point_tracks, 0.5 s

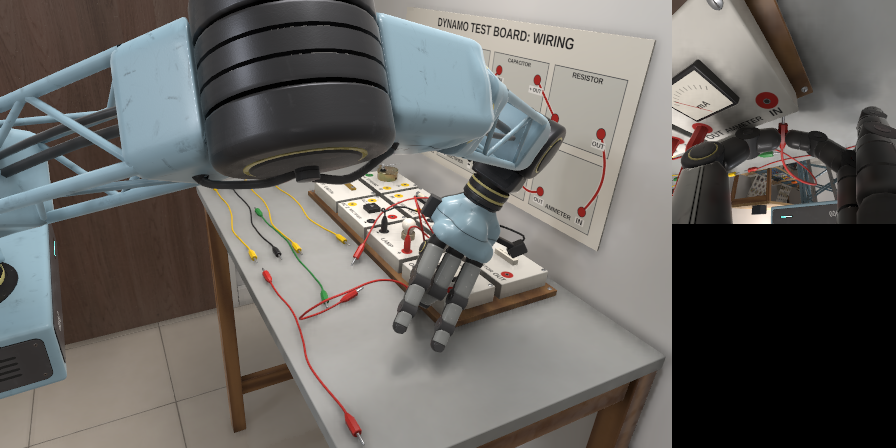R 127 108 796, -45 80 39, -9 39 -91, 4, tips 0 -16 158, 30 103 174, 0 11 161, -30 105 172. Camera 503, 0 -89 -46
0: (458.1, 230.9, 0.749)
1: (415.8, 288.2, 0.807)
2: (416.7, 296.0, 0.785)
3: (0.000, -0.016, 0.158)
4: (0.030, 0.103, 0.174)
5: (0.000, 0.011, 0.161)
6: (-0.030, 0.105, 0.172)

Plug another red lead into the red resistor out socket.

0: (470.0, 220.4, 0.739)
1: (428.4, 280.6, 0.796)
2: (429.4, 287.2, 0.777)
3: (0.000, -0.010, 0.154)
4: (0.030, 0.108, 0.170)
5: (0.000, 0.003, 0.156)
6: (-0.030, 0.107, 0.171)
